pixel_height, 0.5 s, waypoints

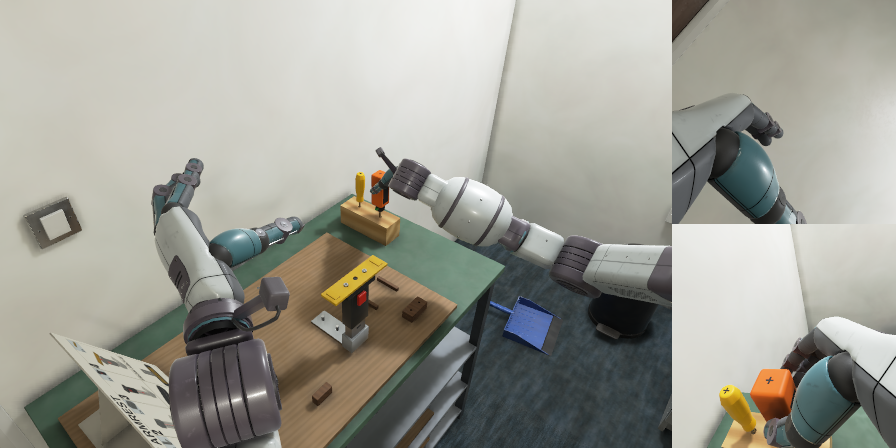R 122 775 1208, -50 71 49, 69 -1 73, 55, tips 22 20 153, 30 96 155, 6 96 154. L -127 332 489, 32 11 94, 87 35 -34, 119, tips 21 13 152, 30 -130 154, 6 -130 154. Camera 968, -2 61 80, 100 3 0

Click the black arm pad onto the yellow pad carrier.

R388171246500500500511t500495500i500504500m500505500 L240199635
